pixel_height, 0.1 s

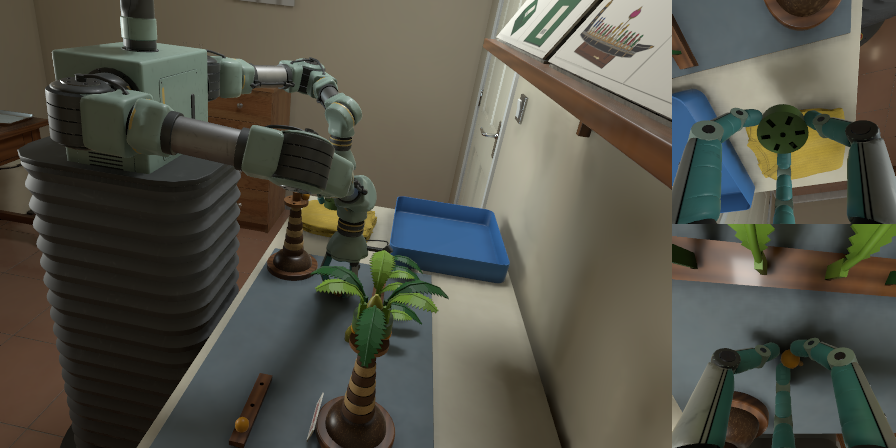R 75 622 947, -2 100 -3, -58 -4 -81, 19, tips 0 -15 145, 16 8 146, -18 9 146. L 46 508 1211, 0 100 -1, -99 0 -13, 54, tips 0 34 146, 32 -18 146, -30 -17 146. Base. Camera 648, 4 43 90, 100 -10 0

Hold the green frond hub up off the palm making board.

R341287027500500500485t500500500i496499498m505499498 L334199141500500500485t500497499i494503498m504502499 B500500500
